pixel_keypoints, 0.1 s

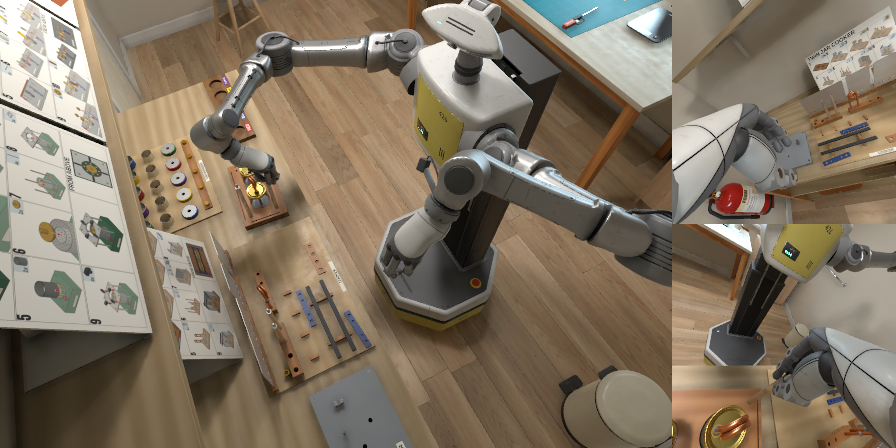R -213 -138 1308, 8 51 85, 98 11 -16, 5, tips 17 39 135, 26 59 136, 7 62 136, -11 43 71. L 142 74 887, 8 51 85, 77 -58 28, 35, tips 14 -25 134, 26 -77 136, 7 -77 135, -11 -43 71. Base. Camera 2061, -8 -51 -85

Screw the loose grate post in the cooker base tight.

R420393500427431500431432501t502517493i498491496m500491495r500500497 L571509500576541499559563501t499500500i500501500r500500500 B500500500
